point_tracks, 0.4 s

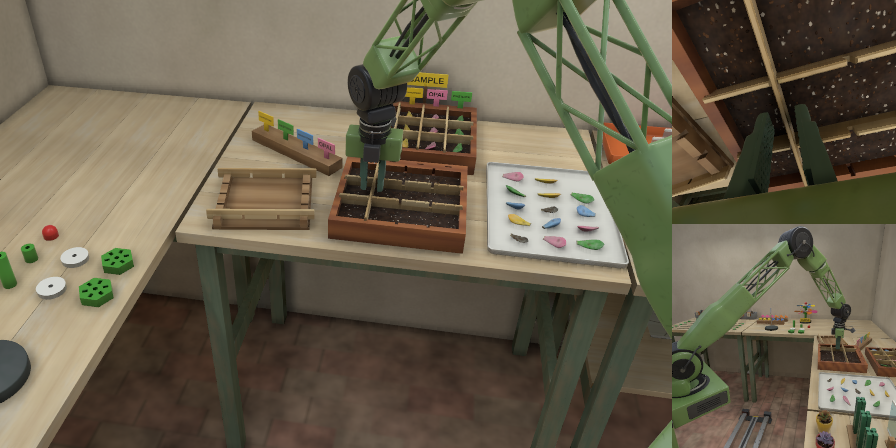R 77 -75 1400, -1 80 60, 98 12 -14, 24. Base. Camera 831, 1 -80 -60
0: (373.4, 138.9, 1.329)
1: (360.9, 187.0, 1.404)
2: (381.2, 189.2, 1.397)
base: (0.000, 0.000, 0.000)

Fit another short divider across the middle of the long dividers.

0: (347.1, 127.5, 1.297)
1: (336.8, 175.6, 1.377)
2: (355.4, 181.2, 1.361)
